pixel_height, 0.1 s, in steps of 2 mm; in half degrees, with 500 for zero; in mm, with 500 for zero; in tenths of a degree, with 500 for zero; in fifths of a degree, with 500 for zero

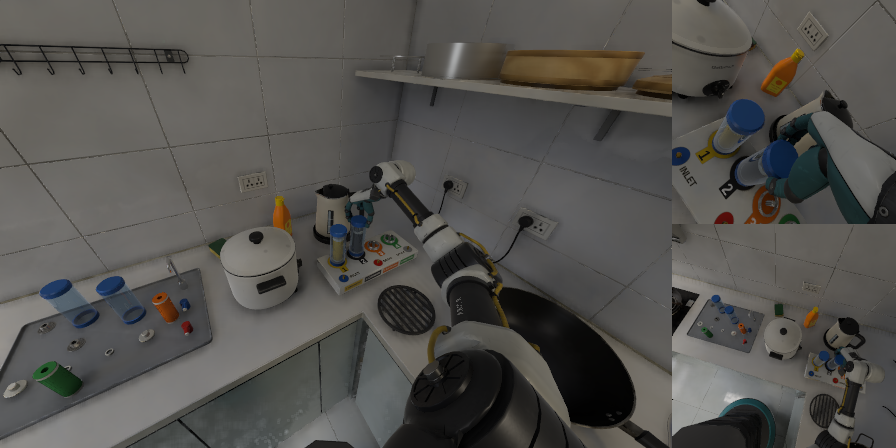R 90 462 668, 1 100 0, -81 0 58, 49, tips 16 14 124, 24 78 125, 7 79 125, -10 44 56, -22 42 50. Base. Head -45 34. Camera 1465, 1 58 81, 100 -2 0

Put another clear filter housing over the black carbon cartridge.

R358220500500518500485t502528494i498486498m500487496r500500500l501499500 B500500500 E500500
